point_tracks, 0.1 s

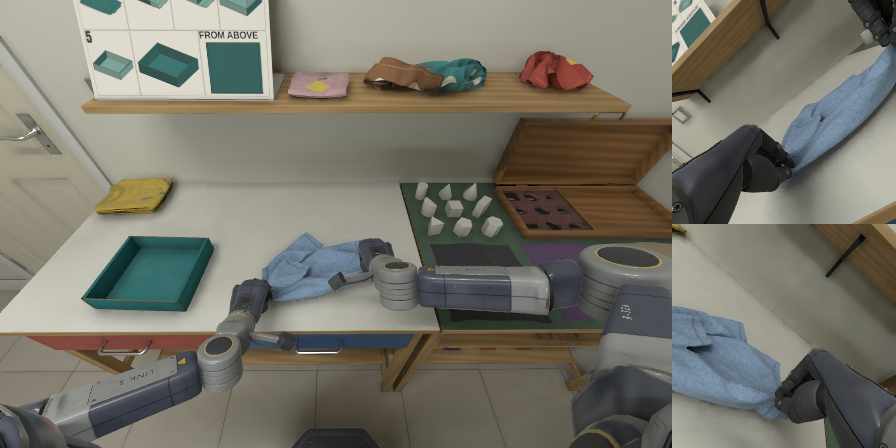R 73 109 682, -3 50 87, -10 -86 49, 0, tips 12 38 124, 18 48 125, 3 48 126, -13 47 122, -27 49 109. L -177 190 672, 0 32 95, 0 95 -32, 0, tips 14 -45 124, 22 -53 126, 3 -51 126, -12 -47 122, -28 -49 109. Base. Head 0 46. Camera 1445, 0 -70 -72
0: (370.0, 245.6, 0.577)
1: (364.0, 268.9, 0.677)
2: (362.8, 261.6, 0.686)
3: (0.012, 0.038, 0.124)
4: (0.018, 0.048, 0.125)
5: (0.003, 0.048, 0.126)
6: (-0.013, 0.047, 0.122)
7: (-0.027, 0.049, 0.109)
10: (251.4, 294.1, 0.559)
11: (265.2, 301.3, 0.669)
12: (265.9, 293.2, 0.676)
13: (0.014, -0.045, 0.124)
14: (0.022, -0.053, 0.126)
15: (0.003, -0.051, 0.126)
16: (-0.012, -0.047, 0.122)
17: (-0.028, -0.049, 0.109)
base: (0.000, 0.000, 0.000)
head: (-0.001, 0.799)

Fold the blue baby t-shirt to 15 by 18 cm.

0: (369.6, 246.6, 0.576)
1: (363.6, 270.2, 0.675)
2: (362.4, 262.9, 0.685)
3: (0.017, 0.060, 0.116)
4: (0.019, 0.036, 0.120)
5: (0.004, 0.042, 0.122)
10: (251.4, 297.5, 0.559)
11: (265.2, 304.6, 0.669)
12: (265.8, 296.4, 0.675)
13: (0.022, -0.085, 0.098)
14: (0.018, -0.028, 0.113)
15: (0.005, -0.037, 0.118)
17: (-0.028, -0.050, 0.109)
head: (-0.001, 0.797)
